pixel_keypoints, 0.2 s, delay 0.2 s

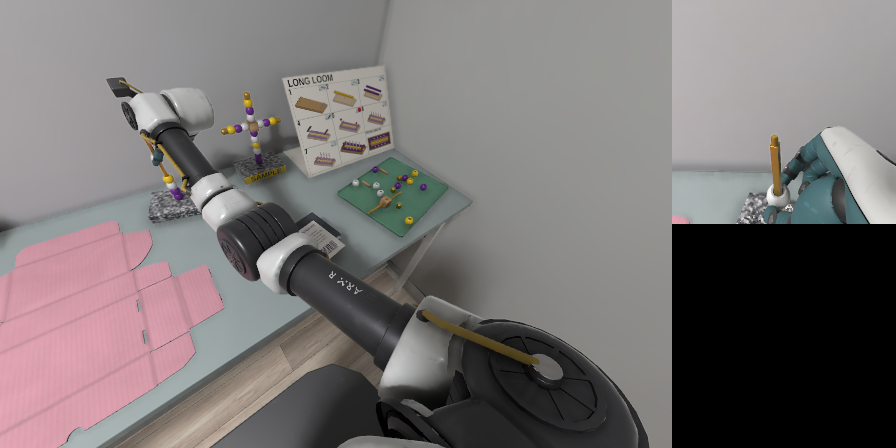R -453 -171 581, -62 66 43, -35 -72 60, 10, tips 15 28 124, 15 63 125, 7 43 68, -10 41 60, -22 40 54. Base. Head -35 41. Camera 534, 9 -66 -75

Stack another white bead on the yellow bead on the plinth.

R344363556329421557330415546t500503499i500496499m500501500r500500500l500500500 B500500500 E500500
